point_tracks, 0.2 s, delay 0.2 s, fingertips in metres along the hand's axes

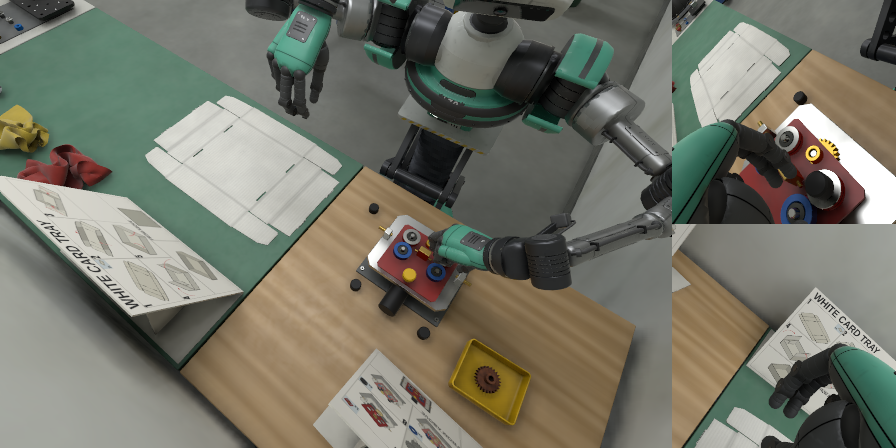R -49 -207 580, -3 49 87, -54 73 -42, 23, tips 15 28 124, 24 66 126, 6 66 125, -10 40 66, -21 39 60. L 232 70 687, -3 49 87, 67 66 -35, 36, tips 15 -21 124, 24 -72 126, 6 -72 125, -10 -40 62, -21 -39 56. Base. Camera 766, 3 -49 -87
0: (302.3, 33.0, 0.476)
1: (313.4, 94.5, 0.590)
2: (299.0, 109.0, 0.571)
3 thumb: (0.015, 0.028, 0.124)
4 index: (0.024, 0.066, 0.126)
5 middle: (0.006, 0.066, 0.125)
6 ring: (-0.010, 0.040, 0.066)
7 little: (-0.021, 0.039, 0.060)
10: (472.7, 229.5, 0.582)
11: (461.1, 267.3, 0.677)
12: (439.4, 248.0, 0.696)
13 thumb: (0.015, -0.021, 0.124)
14 index: (0.024, -0.072, 0.126)
15 middle: (0.006, -0.072, 0.125)
16 ring: (-0.010, -0.040, 0.062)
17 little: (-0.021, -0.039, 0.056)
base: (0.000, 0.000, 0.000)

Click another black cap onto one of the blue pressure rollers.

0: (301.9, 33.4, 0.476)
1: (313.2, 94.8, 0.589)
2: (298.7, 109.3, 0.571)
7 little: (-0.021, 0.038, 0.059)
10: (464.6, 280.2, 0.540)
11: (455.5, 311.5, 0.636)
12: (429.7, 292.9, 0.653)
13 thumb: (0.015, -0.022, 0.124)
14 index: (0.024, -0.073, 0.126)
16 ring: (-0.010, -0.040, 0.065)
17 little: (-0.021, -0.038, 0.058)
